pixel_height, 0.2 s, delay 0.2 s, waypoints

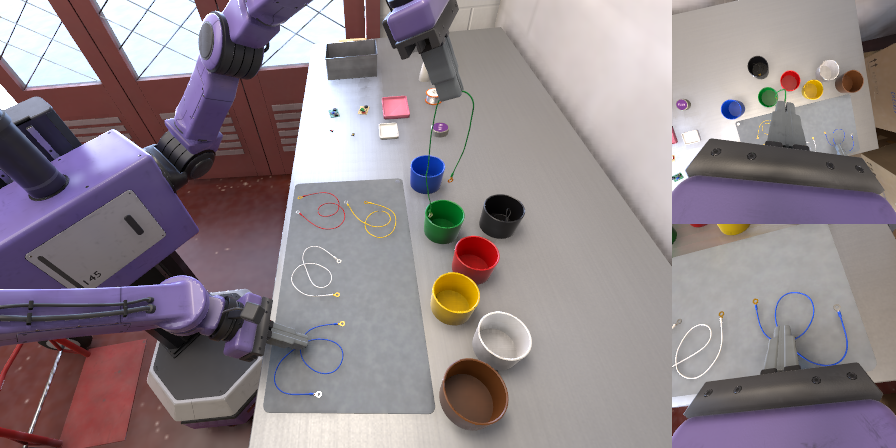R -125 592 227, 72 69 -3, -4 0 -100, 0. L 129 248 433, 41 90 -15, -42 4 -91, 1. Camera 611, -7 77 64, 100 10 0

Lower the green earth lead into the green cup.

R297341018500501500501 L474069363515524483499
